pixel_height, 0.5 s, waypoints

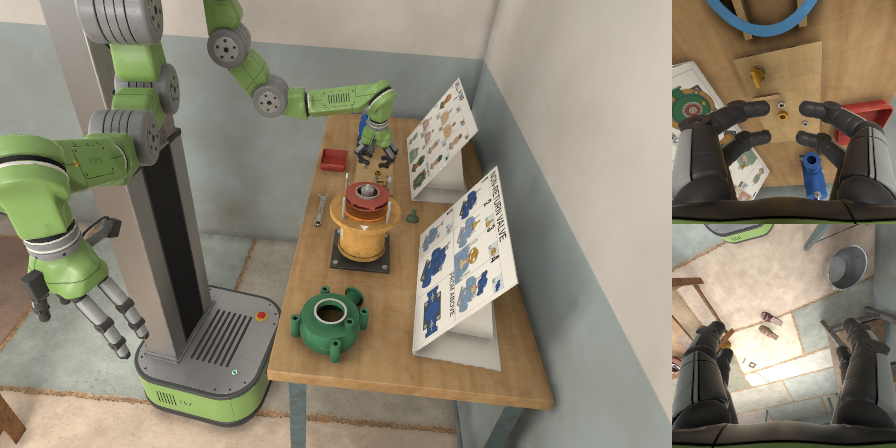R -328 532 419, 0 100 0, 92 0 -39, 126, tips 18 -74 147, 18 74 147, -18 74 147, -18 -74 147. L 164 744 1266, 6 98 21, -95 0 30, 28, tips 19 22 131, 18 -22 130, -18 -22 131, -18 22 130. Base. Camera 836, 3 62 78, 100 -5 0

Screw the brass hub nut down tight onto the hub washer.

R091321304i500500500m500500500r500500500 L376162045503421500501t500500500i500500500m500500500r500500500 B500500500
